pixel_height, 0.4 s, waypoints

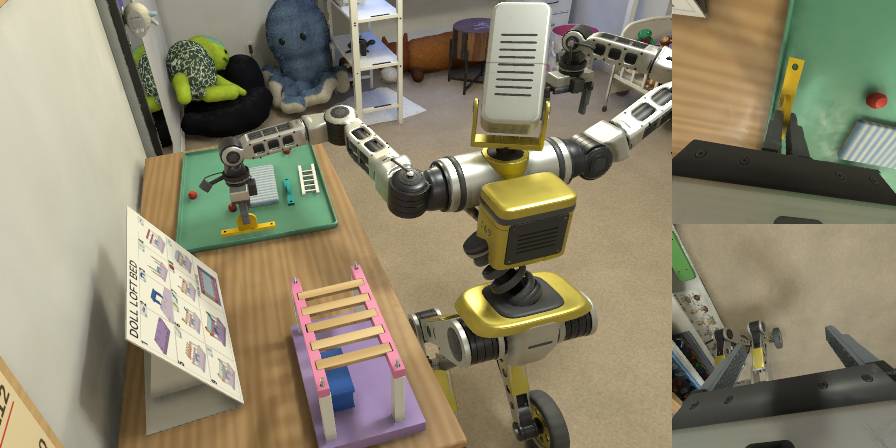R 591 693 1388, 0 100 0, 97 0 24, 110. L -314 839 1179, 0 100 0, -18 0 98, 7. Base. Camera 913, -5 60 80, 100 8 0

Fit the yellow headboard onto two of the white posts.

L258220144499498500493 B500500500
